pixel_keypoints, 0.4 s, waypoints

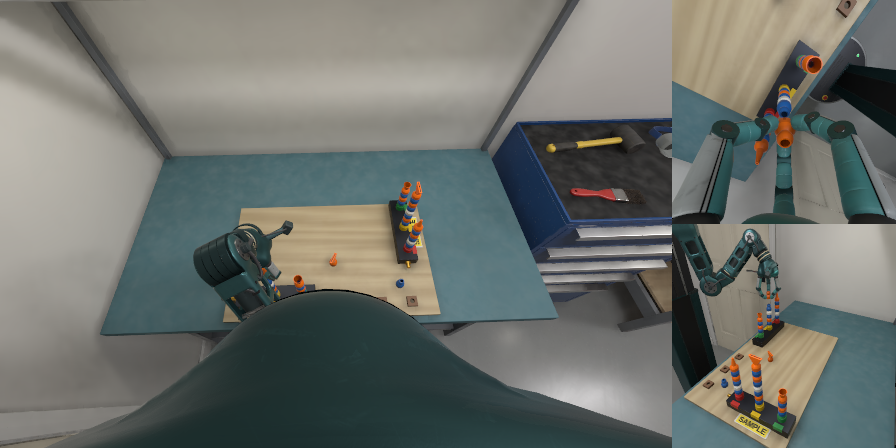R -177 111 670, 0 51 86, 6 86 -51, 18, tips 0 -16 150, 16 9 151, -15 9 151. Base. Camera 867, 0 -51 -86

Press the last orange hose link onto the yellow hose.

R412538512426557513425584508t500527482i465480473m535480473 B500500500
